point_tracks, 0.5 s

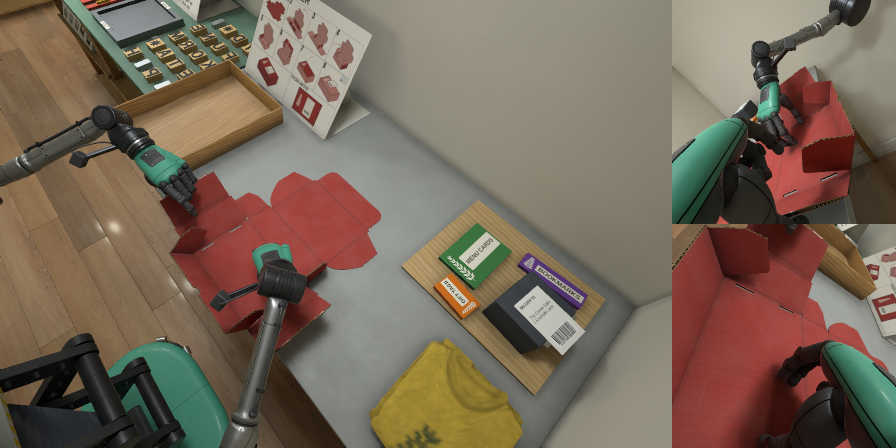R -148 119 762, -4 52 85, -37 -80 47, 60, tips 15 8 124, 23 84 125, 6 84 125, -10 41 65, -21 39 59. L -338 -39 761, 29 71 64, -72 -27 63, 47, tips 13 -4 123, 15 -90 124, 6 -44 74, -10 -40 66, -21 -39 60. Base. Camera 734, 4 -52 -85
0: (260.9, 252.3, 0.659)
1: (273.6, 292.6, 0.743)
2: (263.6, 260.9, 0.781)
3: (0.015, 0.008, 0.124)
4: (0.023, 0.084, 0.125)
5: (0.006, 0.084, 0.125)
6: (-0.010, 0.041, 0.065)
7: (-0.021, 0.039, 0.059)
10: (148.2, 161.0, 0.684)
11: (176.5, 202.0, 0.782)
12: (189.9, 209.3, 0.740)
13: (0.013, -0.004, 0.123)
14: (0.015, -0.090, 0.124)
15: (0.006, -0.044, 0.074)
16: (-0.010, -0.040, 0.066)
17: (-0.021, -0.039, 0.060)
base: (0.000, 0.000, 0.000)

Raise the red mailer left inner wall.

0: (262.4, 256.9, 0.671)
1: (274.3, 295.5, 0.756)
2: (264.5, 264.9, 0.792)
3: (0.015, 0.010, 0.124)
4: (0.024, 0.084, 0.126)
6: (-0.010, 0.041, 0.064)
10: (169.4, 171.7, 0.623)
11: (194.0, 213.1, 0.725)
12: (208.8, 224.9, 0.684)
13: (0.013, -0.005, 0.123)
17: (-0.021, -0.040, 0.059)
